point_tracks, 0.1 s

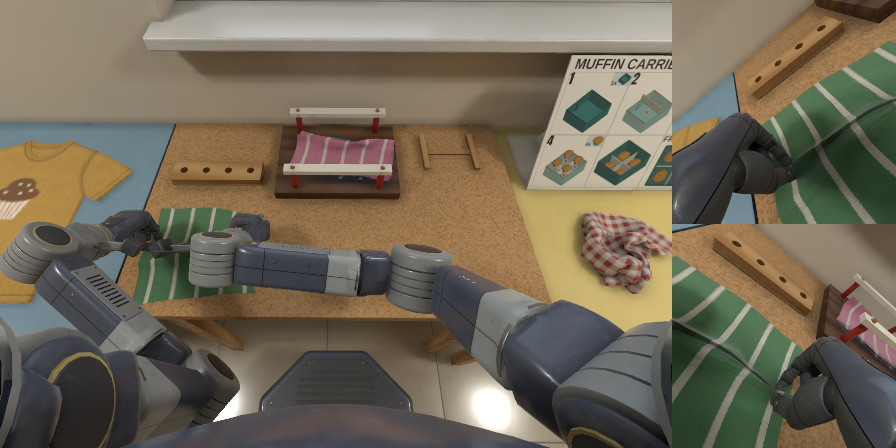R -192 53 669, -5 50 86, 3 -86 50, 0, tips 16 37 123, 17 53 124, 6 45 63, -10 43 56, -22 42 51. L -391 46 670, 5 50 86, -3 86 -50, 0, tips 15 -41 125, 15 -59 127, 7 -44 74, -10 -40 66, -21 -39 60. Base. Head 0 60. Camera 621, 0 -50 -87
0: (234.0, 219.4, 0.566)
1: (246.1, 251.6, 0.664)
2: (247.7, 243.3, 0.674)
3: (0.016, 0.037, 0.123)
4: (0.017, 0.053, 0.124)
5: (0.006, 0.045, 0.063)
6: (-0.010, 0.043, 0.056)
7: (-0.022, 0.042, 0.051)
10: (119.8, 215.4, 0.567)
11: (154.4, 248.3, 0.665)
12: (157.3, 240.1, 0.675)
13: (0.015, -0.041, 0.125)
14: (0.015, -0.059, 0.127)
15: (0.007, -0.044, 0.074)
16: (-0.010, -0.040, 0.066)
17: (-0.021, -0.039, 0.060)
base: (0.000, 0.000, 0.000)
head: (0.001, 1.049)

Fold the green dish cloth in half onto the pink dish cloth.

0: (234.0, 219.6, 0.566)
1: (246.1, 251.9, 0.665)
2: (247.7, 243.6, 0.675)
3: (0.017, 0.049, 0.119)
4: (0.019, 0.043, 0.120)
6: (-0.011, 0.043, 0.056)
7: (-0.021, 0.041, 0.051)
10: (120.2, 216.0, 0.568)
11: (154.6, 249.0, 0.667)
12: (157.6, 240.7, 0.677)
13: (0.015, -0.047, 0.124)
14: (0.016, -0.052, 0.125)
